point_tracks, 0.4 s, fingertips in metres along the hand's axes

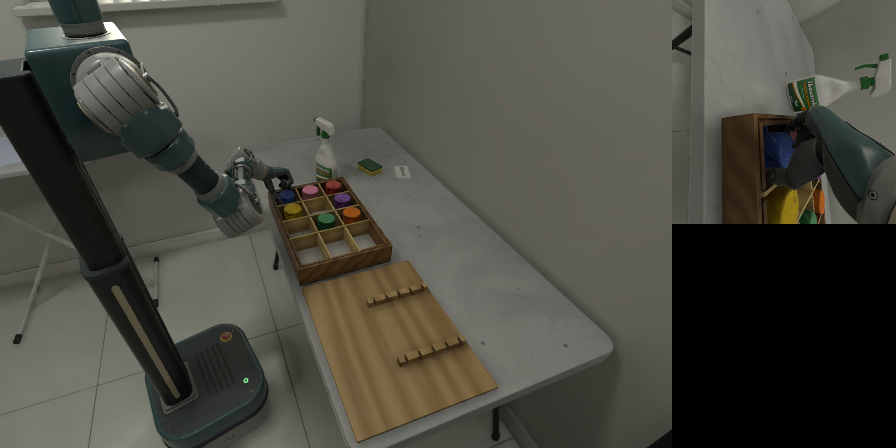R -179 -101 1300, 45 78 43, 37 -60 71, 39, tips 15 10 124, 15 84 125, 6 43 74, -10 41 66, -22 39 60. Base. Camera 815, 0 -78 -63
0: (266.9, 166.0, 1.249)
1: (280.8, 199.2, 1.280)
2: (288.5, 190.3, 1.321)
3 thumb: (0.015, 0.010, 0.124)
4 index: (0.015, 0.084, 0.125)
5 middle: (0.006, 0.043, 0.074)
6 ring: (-0.010, 0.041, 0.066)
7 little: (-0.022, 0.039, 0.060)
base: (0.000, 0.000, 0.000)

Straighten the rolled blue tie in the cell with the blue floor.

0: (265.1, 154.8, 1.221)
1: (279.4, 189.1, 1.251)
2: (287.4, 180.2, 1.293)
4 index: (0.015, 0.083, 0.125)
6 ring: (-0.010, 0.041, 0.065)
7 little: (-0.021, 0.039, 0.059)
